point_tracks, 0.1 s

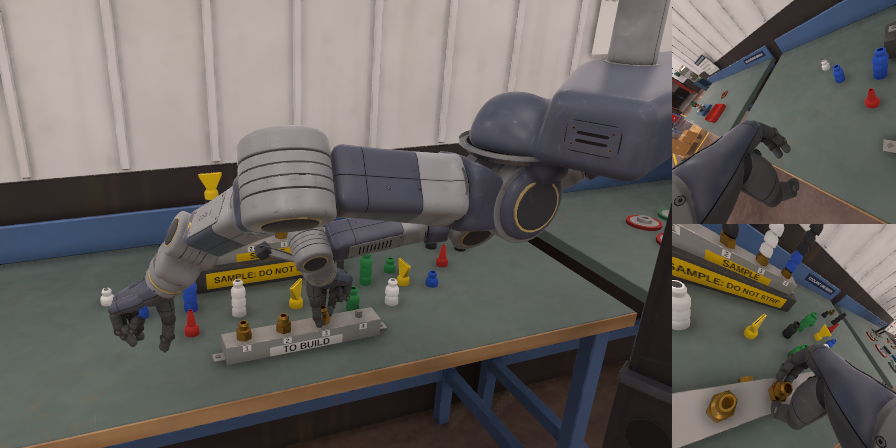R -28 181 1202, -2 91 42, 31 -39 87, 29, tips 13 23 124, 24 67 125, 6 66 126, -10 42 56, -22 42 51. L -301 187 965, -2 92 40, 93 17 -34, 38, tips 15 -20 124, 23 -74 125, 6 -73 125, -10 -40 66, -21 -39 60. Base. Camera 1555, 2 -92 -40
0: (322.0, 260.3, 1.152)
1: (317.1, 319.3, 1.180)
2: (325.2, 306.7, 1.223)
3: (0.013, 0.023, 0.124)
4: (0.024, 0.067, 0.125)
5: (0.006, 0.066, 0.126)
6: (-0.010, 0.042, 0.056)
7: (-0.022, 0.042, 0.051)
10: (140.9, 273.2, 0.917)
11: (163.7, 343.0, 0.955)
12: (134.1, 334.4, 0.975)
13: (0.015, -0.020, 0.124)
14: (0.023, -0.074, 0.125)
15: (0.006, -0.073, 0.125)
16: (-0.010, -0.040, 0.066)
17: (-0.021, -0.039, 0.060)
base: (0.000, 0.000, 0.000)

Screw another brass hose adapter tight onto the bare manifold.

0: (321.5, 260.2, 1.152)
1: (319.0, 321.5, 1.174)
2: (323.2, 304.7, 1.230)
3: (0.015, 0.018, 0.124)
4: (0.024, 0.074, 0.125)
5: (0.006, 0.076, 0.125)
6: (-0.010, 0.041, 0.060)
7: (-0.021, 0.040, 0.055)
10: (141.1, 273.2, 0.917)
11: (164.0, 343.0, 0.955)
12: (134.2, 334.3, 0.975)
13: (0.016, -0.020, 0.124)
